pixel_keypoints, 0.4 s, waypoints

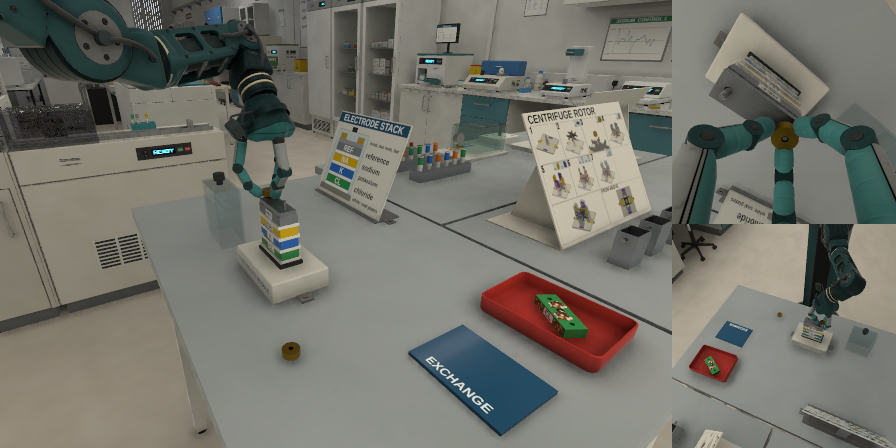R -120 -63 692, -1 92 40, -66 -31 69, 21, tips 0 -18 152, 16 9 152, -16 9 152. Base. Camera 385, 0 -91 -41

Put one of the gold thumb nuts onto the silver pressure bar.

R429344501446447516421445486t500496500i502502500m498501500 B500500500
